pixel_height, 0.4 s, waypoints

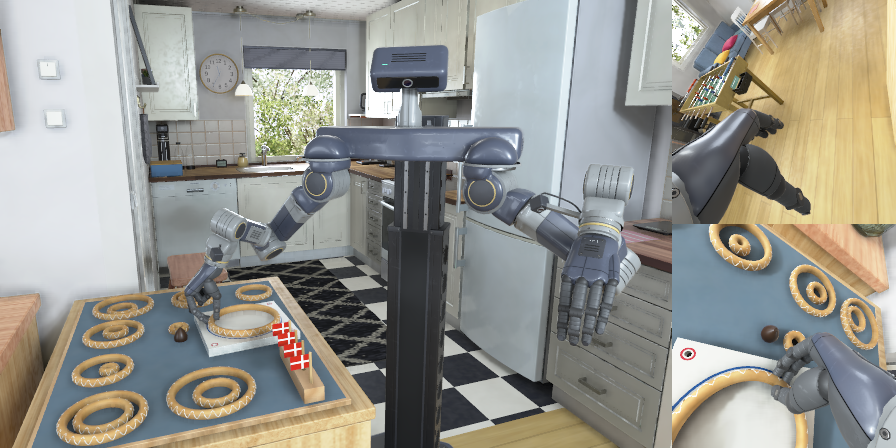R -316 498 1146, 26 97 2, -96 26 -8, 8, tips 15 33 124, 24 56 125, 6 56 125, -10 43 56, -22 42 51. L 379 331 737, 0 100 0, 57 0 82, 96, tips 15 12 123, 21 -106 124, 4 -106 125, -13 -107 122, -28 -104 102. Base. Camera 547, 0 22 97, 100 1 0

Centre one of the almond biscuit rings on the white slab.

R209316048500500500507t500496500i500504500m500504500r500499500l500500500 L572320216 B500500500
